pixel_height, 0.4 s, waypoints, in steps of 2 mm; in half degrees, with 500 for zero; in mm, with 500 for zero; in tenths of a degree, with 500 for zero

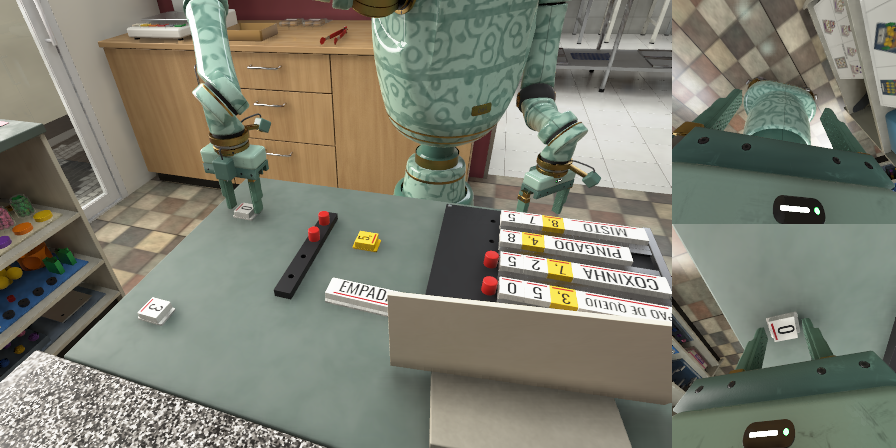R -204 427 673, 0 100 0, 94 0 -35, 50. L 454 579 802, 0 100 0, -91 0 -42, 110. Base. Camera 1312, -3 58 81, 100 6 0

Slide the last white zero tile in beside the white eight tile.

R244205441500500500451 L538214367 B500500500
